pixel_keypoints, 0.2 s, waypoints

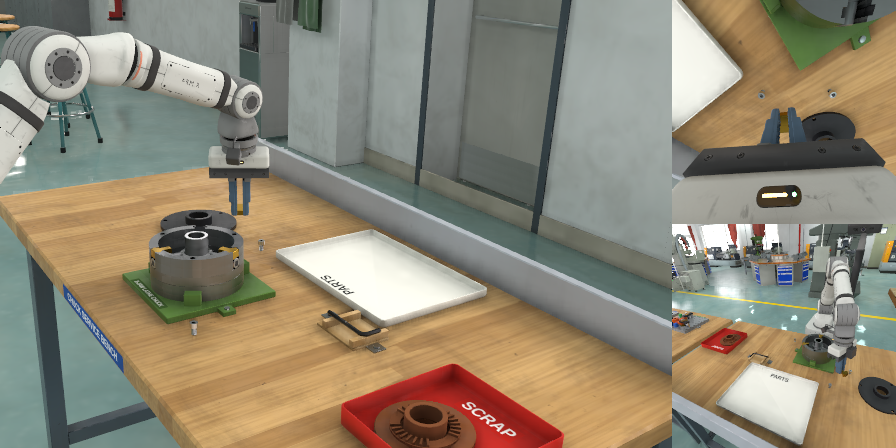R -186 -31 1477, -4 89 46, -99 1 -10, 11. Camera 580, 4 -94 -35

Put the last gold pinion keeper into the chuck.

R390373465396464463385464464
